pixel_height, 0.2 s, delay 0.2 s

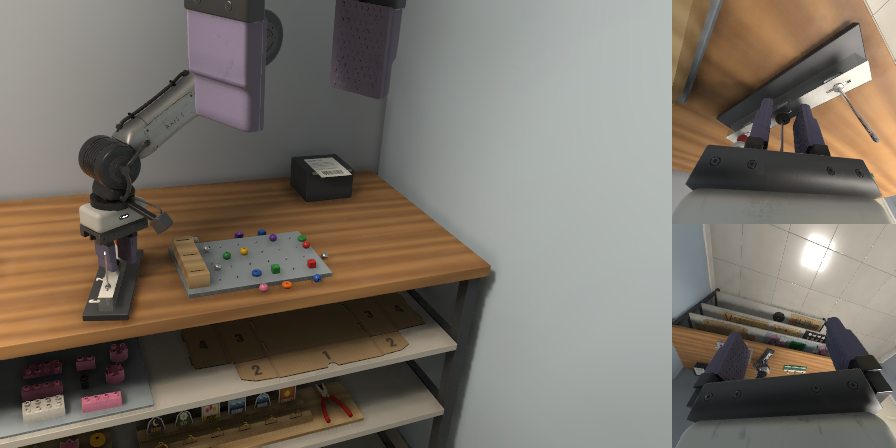R -12 82 342, 0 100 0, -62 0 -78, 94. L -329 552 958, 0 100 0, -59 0 -81, 28. Base. Camera 610, 3 43 90, 100 -8 0

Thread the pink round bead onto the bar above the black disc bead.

R301083528 L148248079500508500500 B500500500
